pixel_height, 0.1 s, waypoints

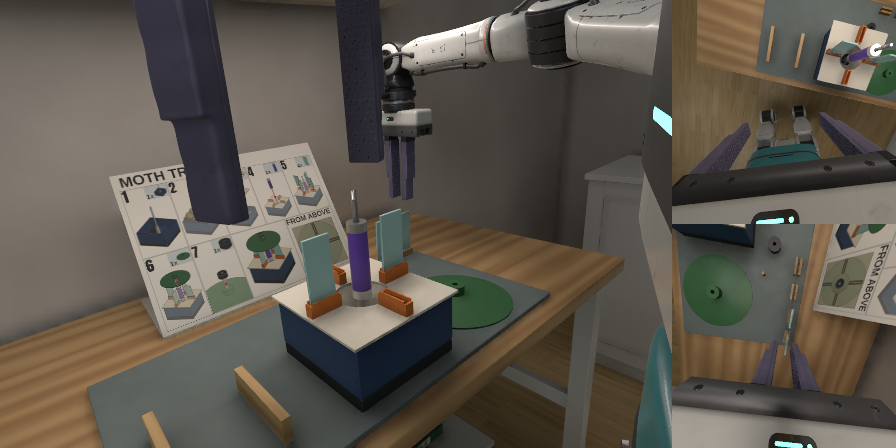R 117 206 818, -1 100 1, -62 -2 78, 24. L -19 35 228, 0 100 0, 52 0 85, 128. Camera 364, -3 30 95, 100 10 0

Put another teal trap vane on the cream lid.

R401196143502500500500 L309163328500500500500
